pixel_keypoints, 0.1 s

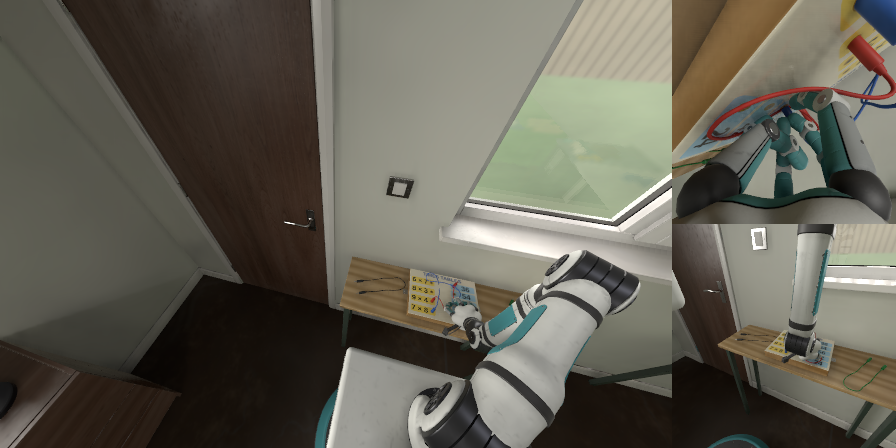R 528 354 977, 18 -12 98, 28 -95 -16, 15, tips 0 28 100, 23 -7 146, 7 10 145, -5 5 142, -22 -6 146. Base. Camera 1016, 0 -67 -74

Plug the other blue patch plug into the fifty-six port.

R630640499619622498621615500t500500500i500500500m497500499r502500499l495490503
